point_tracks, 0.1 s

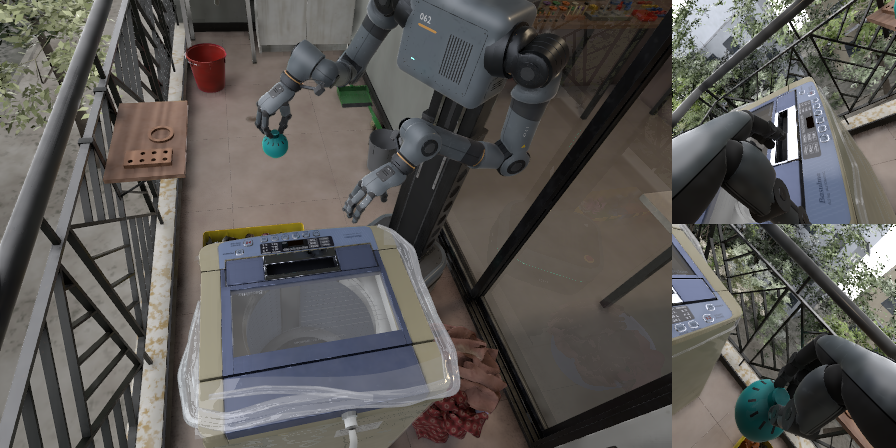R -177 -269 1140, -9 63 77, -87 33 -36, 17, tips 16 28 123, 25 63 124, 6 61 124, -14 43 56. L 83 -53 1058, -17 66 74, 84 -29 45, 96, tips 17 13 122, 29 -106 123, 6 -107 125, -18 -107 121. Base. Camera 1770, 9 -63 -77
0: (272.2, 93.4, 1.048)
1: (279.6, 128.6, 1.147)
2: (267.6, 131.7, 1.133)
3: (0.016, 0.028, 0.123)
4: (0.025, 0.063, 0.124)
5: (0.006, 0.061, 0.124)
6: (-0.014, 0.043, 0.056)
10: (376.6, 169.4, 0.970)
11: (382.7, 197.5, 1.085)
12: (347.9, 209.2, 1.032)
13: (0.017, 0.013, 0.122)
14: (0.029, -0.106, 0.123)
15: (0.006, -0.107, 0.125)
16: (-0.018, -0.107, 0.121)
base: (0.000, 0.000, 0.000)

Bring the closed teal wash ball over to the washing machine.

0: (272.5, 93.4, 1.046)
1: (277.5, 129.3, 1.142)
2: (270.4, 131.1, 1.134)
3: (0.019, 0.047, 0.117)
4: (0.024, 0.054, 0.121)
5: (0.006, 0.053, 0.120)
6: (-0.013, 0.042, 0.057)
10: (377.4, 169.7, 0.970)
11: (383.4, 197.7, 1.084)
12: (348.5, 209.5, 1.032)
base: (-0.001, 0.000, -0.026)
